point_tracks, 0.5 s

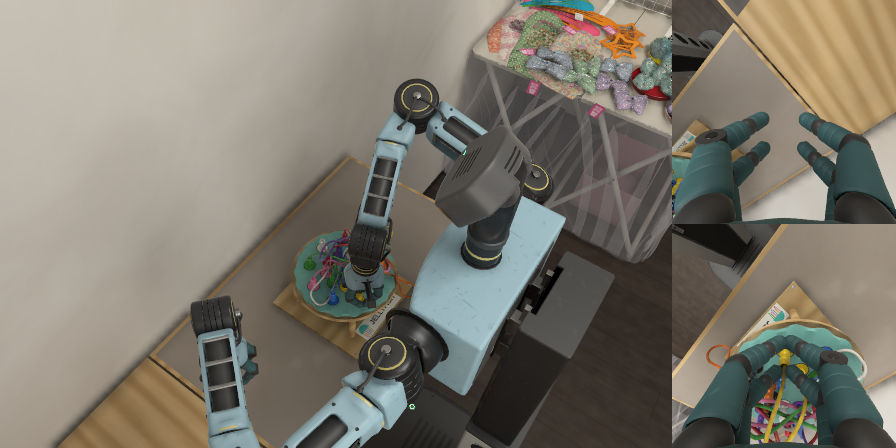R 58 161 1387, -2 57 82, -99 12 -10, 0, tips 19 -4 133, 19 7 133, -19 9 132, -19 -9 132. L -206 292 1203, 0 61 79, -98 15 -12, 30, tips 18 23 131, 19 -23 131, -19 -23 131, -19 23 131. Base. Camera 1360, 0 -61 -79
0: (363.7, 267.4, 1.288)
1: (365.1, 293.7, 1.388)
2: (356.4, 294.8, 1.386)
3: (0.019, -0.004, 0.133)
4: (0.019, 0.007, 0.133)
5: (-0.019, 0.009, 0.132)
6: (-0.019, -0.009, 0.132)
10: (221.4, 344.0, 1.108)
11: (217.4, 374.2, 1.200)
12: (242.8, 369.8, 1.206)
13: (0.018, 0.023, 0.131)
14: (0.019, -0.023, 0.131)
15: (-0.019, -0.023, 0.131)
16: (-0.019, 0.023, 0.131)
base: (0.000, 0.000, 0.000)

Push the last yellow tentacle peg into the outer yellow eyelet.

0: (363.0, 273.7, 1.305)
1: (364.6, 299.6, 1.405)
2: (355.8, 300.8, 1.403)
3: (0.019, 0.030, 0.105)
4: (0.019, -0.039, 0.087)
5: (-0.019, -0.040, 0.087)
6: (-0.019, 0.039, 0.088)
